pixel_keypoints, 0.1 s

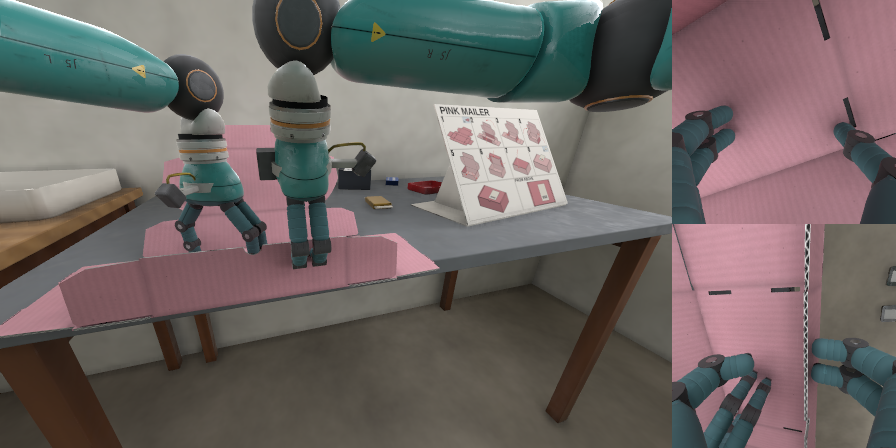R -44 29 333, -6 82 56, 24 56 -79, 45, tips 0 -33 130, 12 29 130, -12 29 130. L -178 50 388, 1 93 36, -97 -7 21, 91, tips 0 54 145, 12 -53 146, -12 -53 146. Base. Camera 203, 0 -93 -35

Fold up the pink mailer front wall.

R481422424474520464483576456t500500500i500501501m500500501 L376448511361551507419563510t500496501i500499501m500501500 B500500500
